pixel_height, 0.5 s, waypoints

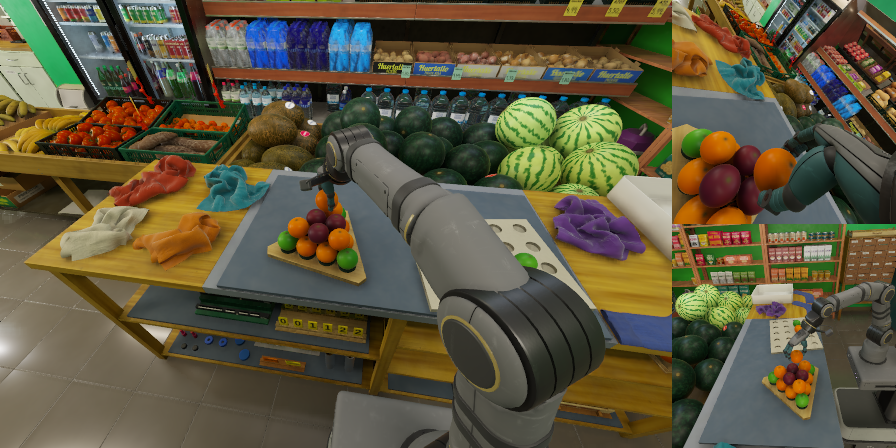R -21 381 489, -1 100 5, -29 -5 96, 48, tips 12 8 104, 17 70 105, 3 69 105. Base. Camera 577, 0 69 73, 100 0 0

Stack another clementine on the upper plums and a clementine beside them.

R308210152500495500485t500511499i500494499m500495499 B500501500
